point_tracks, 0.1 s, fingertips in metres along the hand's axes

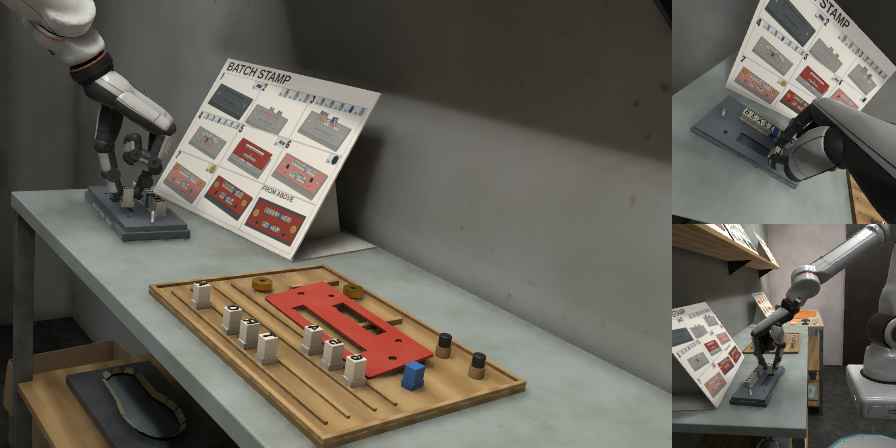R -336 -59 1245, -17 95 25, 85 2 52, 0, tips 30 50 177, 30 84 179, 7 58 91, -14 53 83, -30 53 77. Base. Camera 388, 12 -95 -27
0: (136.1, 113.9, 1.216)
1: (122.2, 186.6, 1.240)
2: (134.5, 187.1, 1.251)
3 thumb: (0.030, 0.050, 0.177)
4 index: (0.030, 0.084, 0.179)
5 middle: (0.007, 0.058, 0.091)
6 ring: (-0.014, 0.053, 0.083)
7 little: (-0.030, 0.053, 0.077)
base: (0.000, 0.000, 0.000)

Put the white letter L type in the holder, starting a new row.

0: (136.5, 114.1, 1.215)
1: (122.6, 186.9, 1.240)
2: (134.8, 187.4, 1.250)
3 thumb: (0.030, 0.053, 0.176)
4 index: (0.029, 0.080, 0.178)
6 ring: (-0.014, 0.054, 0.083)
7 little: (-0.029, 0.053, 0.078)
